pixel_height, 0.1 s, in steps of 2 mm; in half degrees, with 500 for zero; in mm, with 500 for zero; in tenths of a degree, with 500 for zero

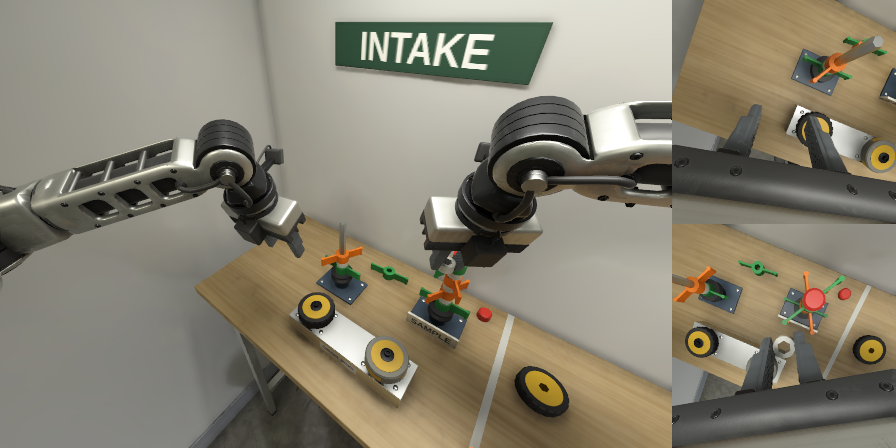R 162 277 276, 2 94 33, 100 0 -5, 23. L -92 318 357, 16 94 31, 88 0 -47, 50. Base. Camera 1340, 0 61 80, 100 0 0

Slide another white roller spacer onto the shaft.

R418245534500483500477 L283244511500500500500 B500500500
